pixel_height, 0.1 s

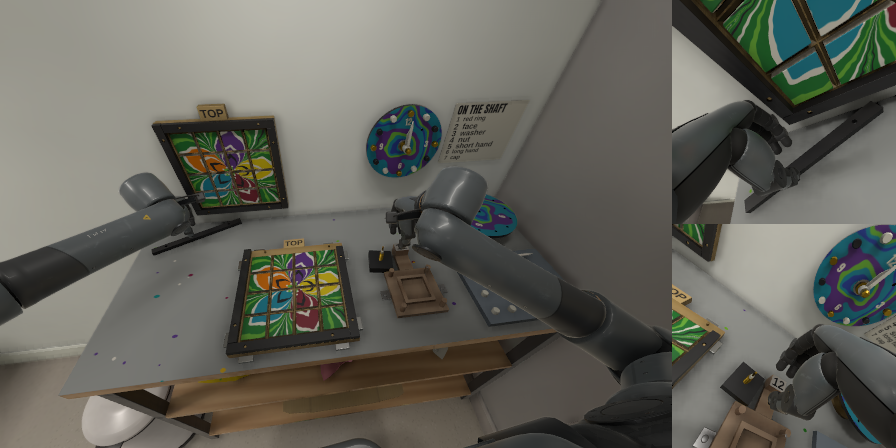R 147 420 400, -2 100 0, -8 0 100, 29, tips 17 24 123, 26 70 125, 6 70 124, -13 40 67. L -421 504 513, -1 100 0, 46 0 -89, 29, tips 17 -24 124, 26 -70 125, 6 -69 124, -13 -40 67. Base. Camera 547, 0 69 72, 100 0 0

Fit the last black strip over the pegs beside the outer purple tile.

R399235127t500500500i500501500m500500500r500500500 L189229037501498500499t500499500i500499500m500500500r500500500 B500500500
